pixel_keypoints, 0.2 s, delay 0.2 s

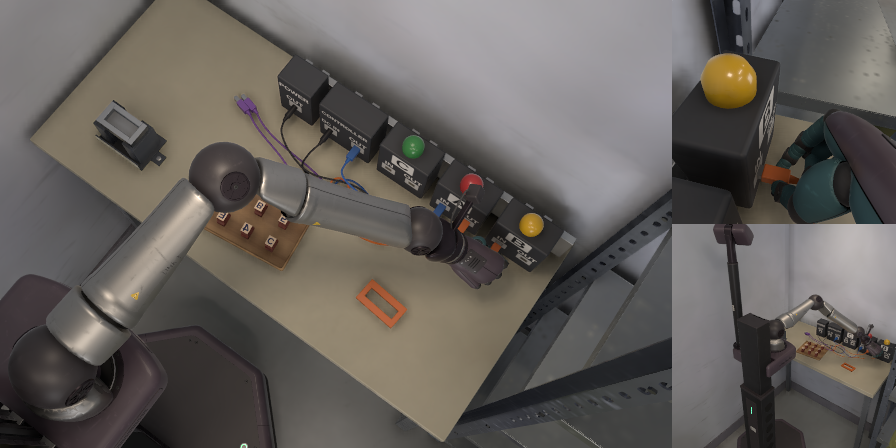R 287 51 1456, 28 -11 95, 74 66 -14, 0, tips 12 39 122, 15 62 125, 7 45 63, -10 43 56, -22 42 51. Camera 1461, 0 -29 -96

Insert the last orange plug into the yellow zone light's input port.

R647542503650521503658532503t508536479i510457474m500500500r500500500l500500500
